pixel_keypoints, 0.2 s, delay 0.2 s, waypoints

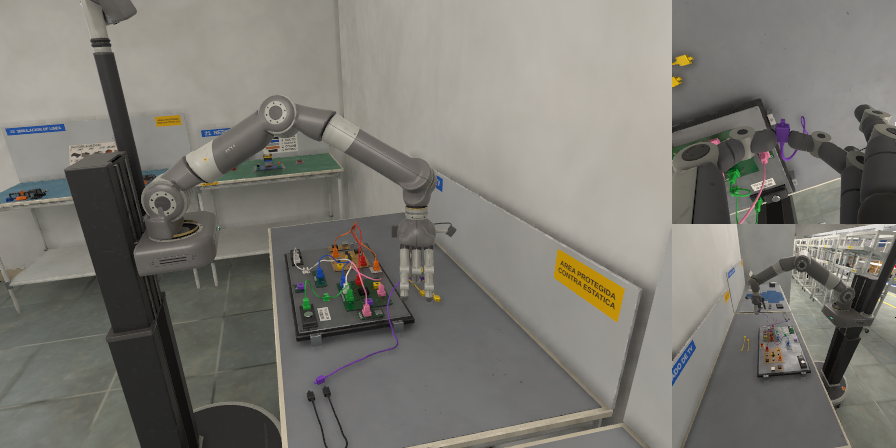R 217 152 1129, 3 97 23, -16 23 -96, 11, tips 0 -20 156, 30 95 176, 0 14 159, -30 95 176. Base. Camera 739, -6 -93 -36

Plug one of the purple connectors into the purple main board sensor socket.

R584524517582586510580589521t500504498i500500500m500492496
